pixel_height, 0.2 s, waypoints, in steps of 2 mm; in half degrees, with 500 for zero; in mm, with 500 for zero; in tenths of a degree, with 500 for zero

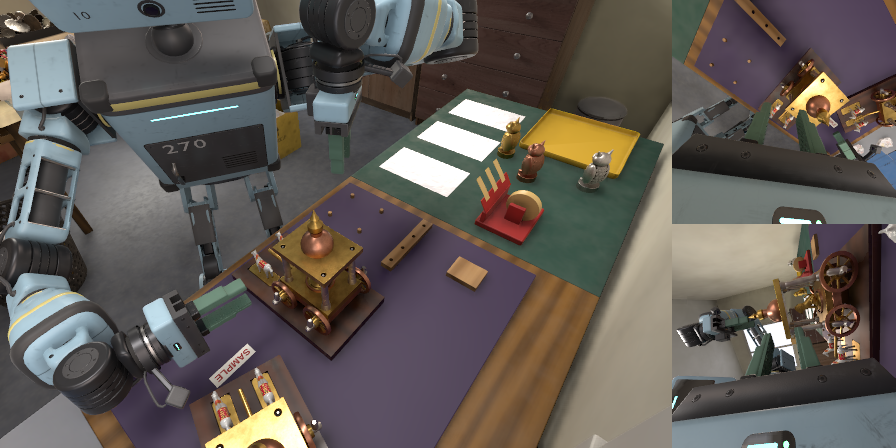R -165 467 322, 80 0 60, 0 100 0, 30. L -3 334 492, 0 100 0, -22 0 -98, 36. Base. Camera 1399, -2 70 71, 100 3 0

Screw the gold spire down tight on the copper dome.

R239294466500500500500 L340157532501500500500 B500500500
